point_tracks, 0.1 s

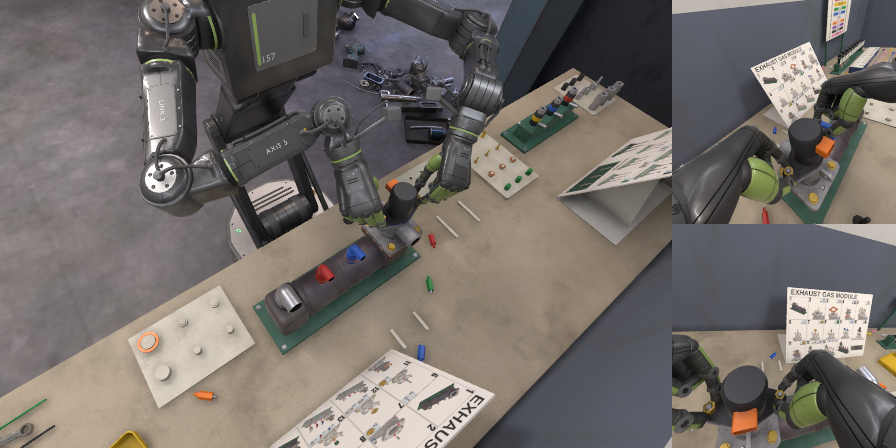R 90 -15 732, 38 44 81, 10 85 -51, 2, tips 15 35 124, 16 61 126, 6 44 67, -9 41 59, -21 40 54. L 175 -61 767, -49 50 72, -10 -85 52, 3, tips 16 -34 125, 16 -60 126, 6 -44 68, -10 -40 60, -22 -41 54. Base. Camera 821, 6 -53 -85
0: (360.0, 183.9, 0.635)
1: (378.6, 210.7, 0.738)
2: (380.5, 220.0, 0.727)
3: (0.015, 0.035, 0.124)
4: (0.016, 0.061, 0.126)
5: (0.006, 0.044, 0.067)
6: (-0.009, 0.041, 0.059)
7: (-0.021, 0.040, 0.054)
10: (459.7, 158.2, 0.680)
11: (416.8, 189.5, 0.773)
12: (419.2, 198.4, 0.761)
13: (0.016, -0.034, 0.125)
14: (0.016, -0.060, 0.126)
15: (0.006, -0.044, 0.068)
16: (-0.010, -0.040, 0.060)
17: (-0.022, -0.041, 0.054)
base: (0.000, 0.000, 0.000)

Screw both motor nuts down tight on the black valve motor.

0: (359.6, 183.8, 0.635)
1: (377.8, 209.5, 0.740)
2: (380.1, 221.3, 0.725)
3: (0.015, 0.031, 0.124)
4: (0.015, 0.066, 0.126)
5: (0.006, 0.044, 0.068)
6: (-0.009, 0.041, 0.060)
7: (-0.020, 0.040, 0.055)
10: (459.0, 158.7, 0.682)
11: (415.9, 188.5, 0.776)
12: (419.0, 199.8, 0.761)
13: (0.016, -0.029, 0.124)
14: (0.015, -0.065, 0.125)
15: (0.006, -0.044, 0.069)
16: (-0.010, -0.040, 0.061)
17: (-0.022, -0.041, 0.055)
